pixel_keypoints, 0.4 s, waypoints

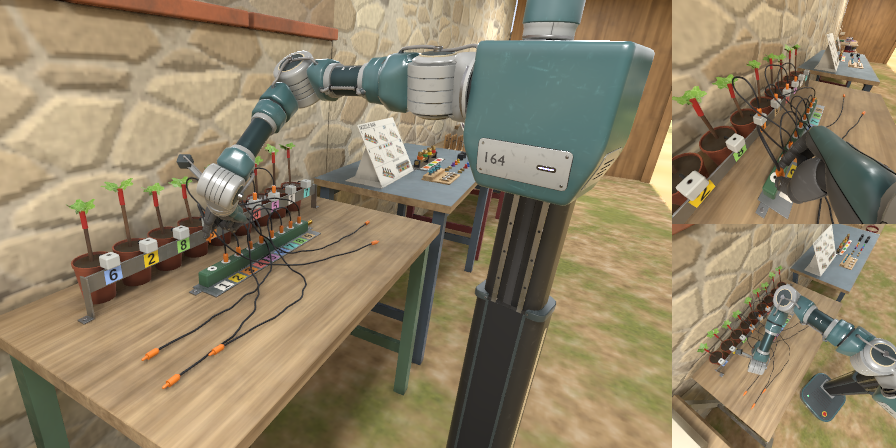R -303 16 973, -55 68 48, 36 -33 87, 0, tips 10 36 124, 17 57 126, 7 45 63, -10 43 56, -22 41 51. Base. Camera 558, 6 -93 -37

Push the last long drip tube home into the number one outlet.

R404469570374520548377515548t504520493i502481492m500500500r500500500l500500500 B500500500
